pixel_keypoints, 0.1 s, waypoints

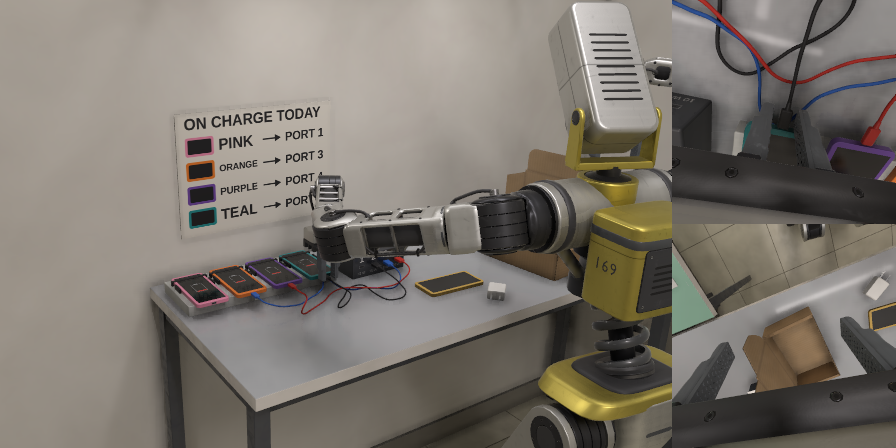R 628 -141 1571, -2 94 33, -91 12 -40, 110. L -18 117 1638, -2 94 33, -83 17 -53, 23. Base. Camera 1518, 2 -94 -33

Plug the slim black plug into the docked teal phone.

R784326500 L492501500485576501498571499 B500500500
